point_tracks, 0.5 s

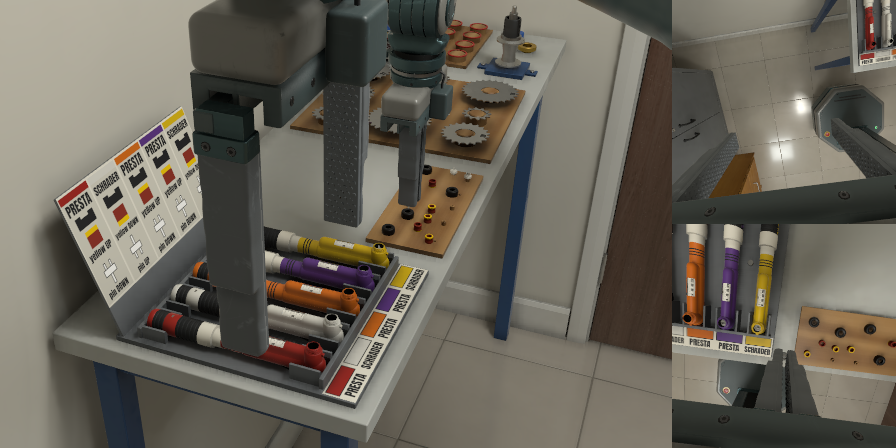R 99 -40 1170, 0 85 53, 38 -49 79, 5. L -22 22 515, 0 85 53, 38 -49 79, 128. Base. Camera 1542, 1 -85 -53
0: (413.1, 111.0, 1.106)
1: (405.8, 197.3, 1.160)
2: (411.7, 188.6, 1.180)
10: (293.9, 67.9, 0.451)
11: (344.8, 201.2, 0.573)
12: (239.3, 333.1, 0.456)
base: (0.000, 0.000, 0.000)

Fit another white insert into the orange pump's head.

0: (362.7, 154.0, 1.010)
1: (357.0, 245.6, 1.064)
2: (363.5, 236.4, 1.082)
10: (294.0, 67.9, 0.451)
11: (344.6, 201.1, 0.573)
12: (239.2, 333.1, 0.456)
